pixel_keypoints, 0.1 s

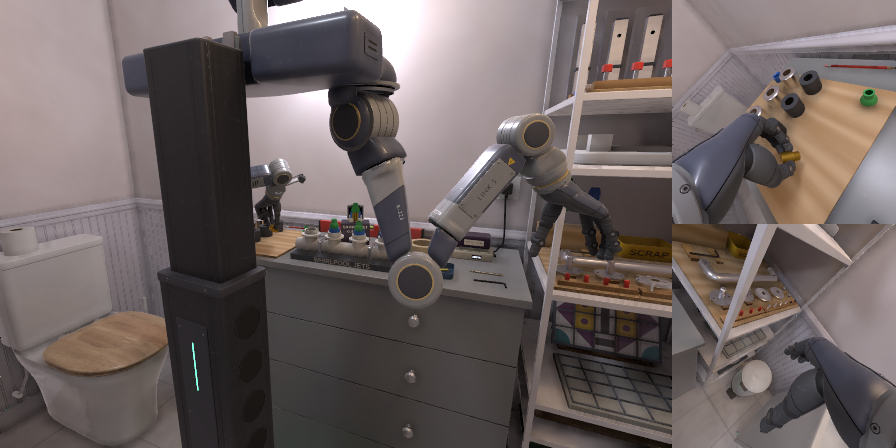R 425 50 633, 0 97 24, 100 0 2, 96, tips 15 -12 123, 21 106 124, 4 106 125, -13 107 122, -28 104 102. L -231 6 1264, 6 96 28, 66 17 -73, 14, tips 15 -32 124, 23 -59 125, 7 -62 126, -10 -43 56, -22 -42 51. Base. Camera 388, -1 -97 -24

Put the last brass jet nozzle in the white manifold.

R738442500 L437450514438498509436497502t501490497i499503499m500505498r500500500l500500500 B500500500
